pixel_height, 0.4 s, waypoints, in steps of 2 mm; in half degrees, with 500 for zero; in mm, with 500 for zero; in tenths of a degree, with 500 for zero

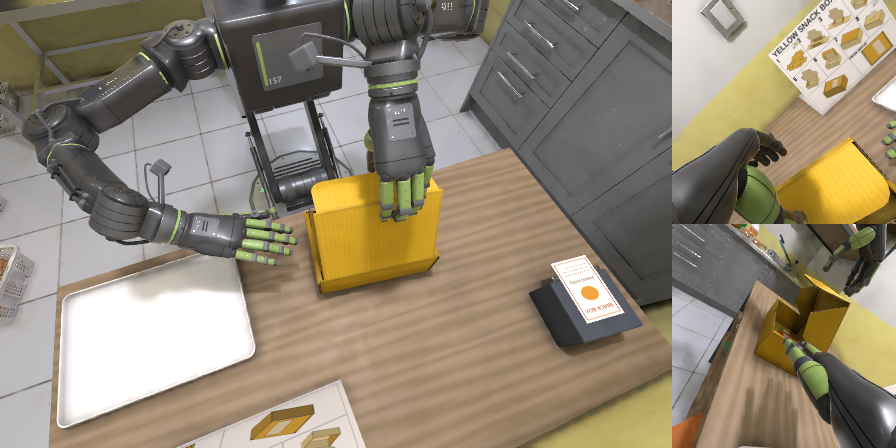R -175 566 242, 22 98 0, 97 -22 3, 30, tips 56 104 75, 27 144 97, 4 154 102, -18 144 97, -40 124 85. L 70 385 259, 1 100 2, -22 -1 98, 73, tips 15 -2 124, 21 -91 126, 4 -91 125, -13 -91 122, -27 -91 109. Base. Camera 1447, 1 89 46, 100 -1 0

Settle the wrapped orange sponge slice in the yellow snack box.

R247245441500500500499t499501499i500501499m500500500r501500500l500501499 L380188532500502500501t500501501i500500500m500500501r500500500l499499500 B500500500
